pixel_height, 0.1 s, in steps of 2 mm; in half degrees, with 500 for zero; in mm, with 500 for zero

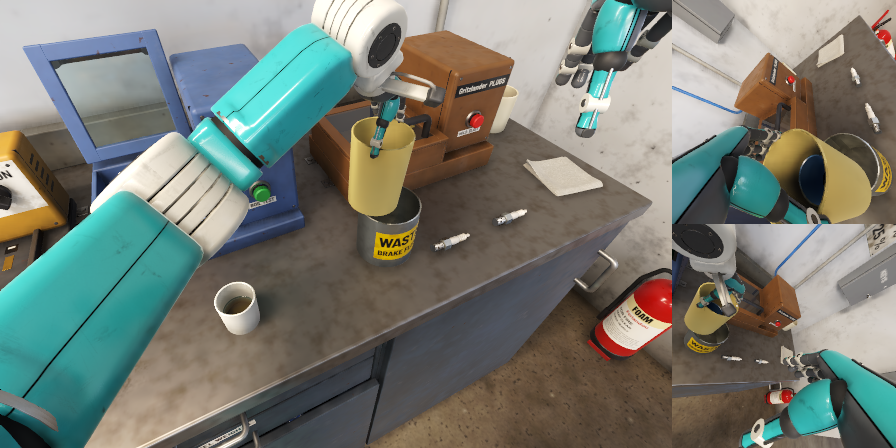R 163 104 223, 0 100 0, 32 0 95, 63, tips 10 -8 81, 14 69 82, 3 70 83, -8 70 80, -19 69 68. L 64 227 380, 1 100 1, -43 2 -90, 63, tips 10 12 79, 14 -72 81, 3 -72 82, -9 -70 80, -18 -65 69. Camera 1353, 0 71 70, 100 0 0

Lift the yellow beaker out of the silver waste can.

R576095624500500500500 L352143562500491497496t499482503i499511503m501508501r500504501l500500500
